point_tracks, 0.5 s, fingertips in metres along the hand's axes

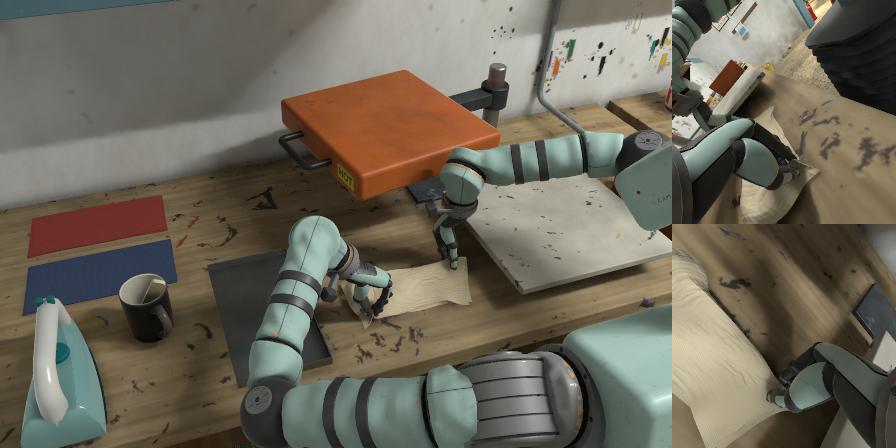R 222 76 1221, 18 98 12, -26 -7 96, 1, tips 14 28 105, 18 42 105, 3 42 106. L 66 153 1124, 3 79 61, -96 19 -20, 1, tips 13 -30 104, 18 -43 105, 3 -45 105. Camera 832, -1 -79 -61
0: (439.8, 201.4, 1.207)
1: (452.1, 262.8, 1.211)
2: (447.3, 261.4, 1.231)
3 thumb: (0.014, 0.028, 0.105)
4 index: (0.018, 0.042, 0.105)
5 middle: (0.003, 0.042, 0.106)
10: (372.8, 257.9, 1.050)
11: (366.5, 310.0, 1.121)
12: (377.8, 307.4, 1.126)
13 thumb: (0.013, -0.030, 0.104)
14 index: (0.018, -0.043, 0.105)
15 middle: (0.003, -0.045, 0.105)

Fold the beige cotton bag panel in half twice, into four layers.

0: (438.3, 195.6, 1.181)
1: (448.6, 257.9, 1.195)
2: (443.9, 255.9, 1.214)
3 thumb: (0.013, 0.031, 0.104)
4 index: (0.018, 0.040, 0.105)
5 middle: (0.004, 0.042, 0.105)
10: (369.8, 236.5, 1.028)
11: (364.0, 291.1, 1.099)
12: (374.8, 288.3, 1.104)
13 thumb: (0.013, -0.034, 0.102)
14 index: (0.017, -0.039, 0.104)
15 middle: (0.003, -0.044, 0.104)
